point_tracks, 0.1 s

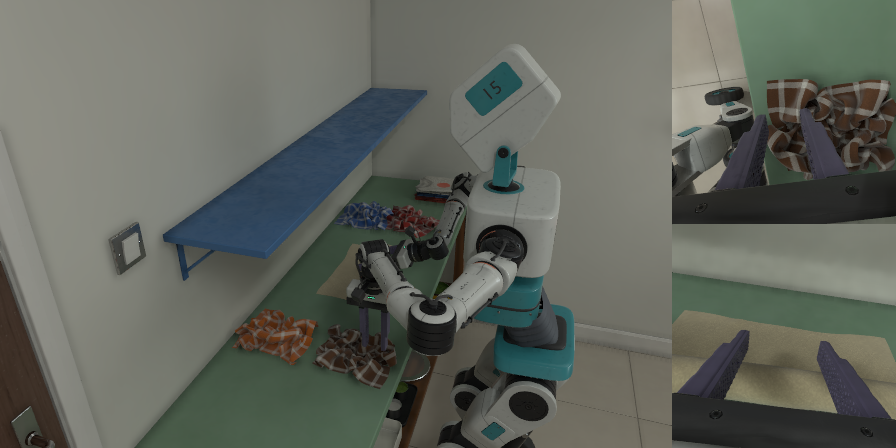R 106 127 1874, -86 19 47, 36 -42 83, 80. L 98 300 1371, 4 90 44, -93 -13 34, 38. Base. Camera 999, -4 -90 -44
0: (397.3, 254.0, 1.817)
1: (361.0, 266.7, 1.832)
2: (370.1, 252.8, 1.915)
10: (373.5, 302.1, 1.318)
11: (363.0, 339.1, 1.381)
12: (384.9, 343.7, 1.361)
base: (0.000, 0.000, 0.000)

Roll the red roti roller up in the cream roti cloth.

0: (398.6, 255.3, 1.817)
1: (362.1, 267.9, 1.832)
2: (371.3, 254.0, 1.916)
10: (373.5, 302.2, 1.318)
11: (363.0, 339.2, 1.381)
12: (384.9, 343.8, 1.361)
